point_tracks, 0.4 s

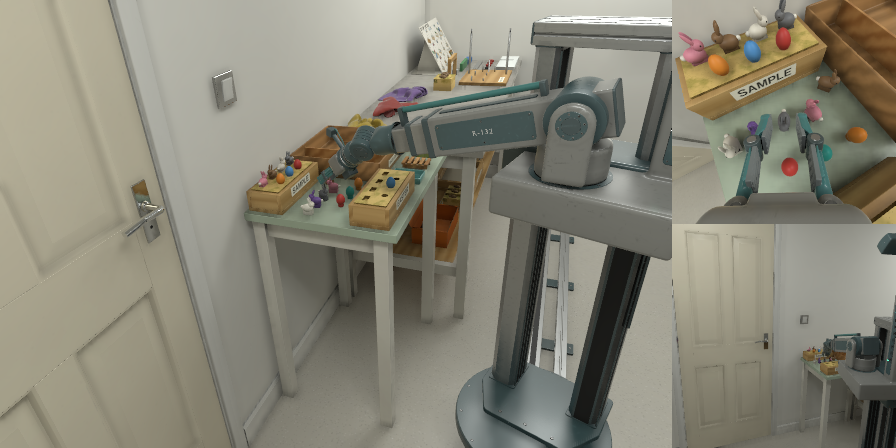R -26 -143 1468, -45 31 84, 76 -36 54, 31. Base. Camera 680, -7 -87 -49
0: (345.0, 159.3, 1.368)
1: (320.0, 178.4, 1.455)
2: (332.9, 173.2, 1.482)
base: (0.000, 0.000, 0.000)

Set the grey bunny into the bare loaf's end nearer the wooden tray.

0: (341.3, 162.3, 1.384)
1: (317.1, 184.0, 1.468)
2: (331.9, 177.9, 1.500)
